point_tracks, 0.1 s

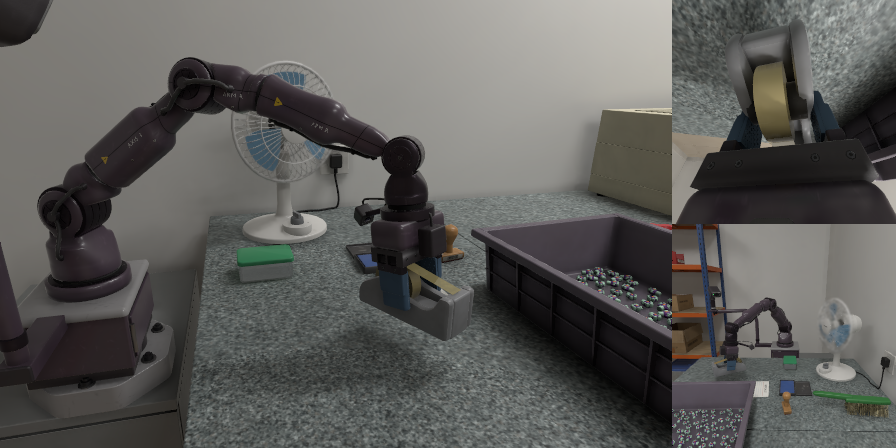R 104 90 592, 10 97 22, 73 -22 65, 58. Camera 361, 0 -95 -32
0: (405.7, 202.9, 0.566)
1: (393.0, 298.9, 0.567)
2: (428.3, 280.7, 0.617)

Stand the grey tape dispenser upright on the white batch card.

0: (407.3, 200.7, 0.569)
1: (402.7, 292.7, 0.579)
2: (423.1, 281.1, 0.611)
